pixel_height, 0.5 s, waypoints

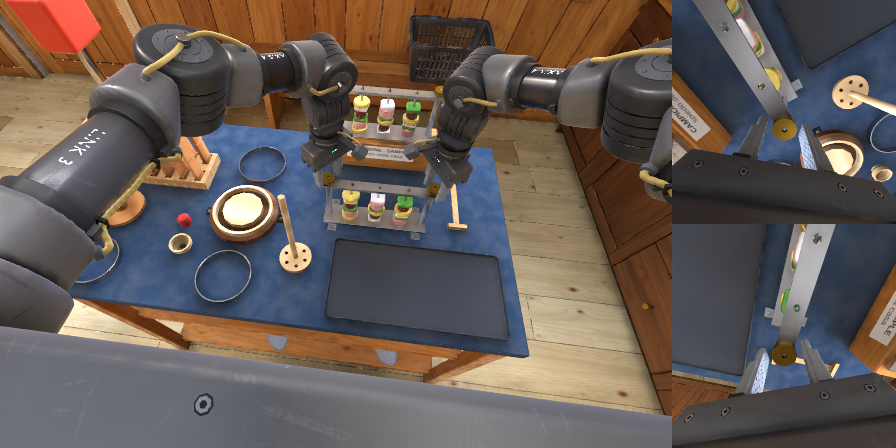R 236 594 471, 0 100 0, -35 1 94, 45. L -18 593 506, 0 100 0, -76 0 -65, 44. Base. Head 7 58. Camera 756, 0 85 53, 100 0 0

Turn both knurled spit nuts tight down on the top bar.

R434188161 L328176163500371500500 B500500500 E500500
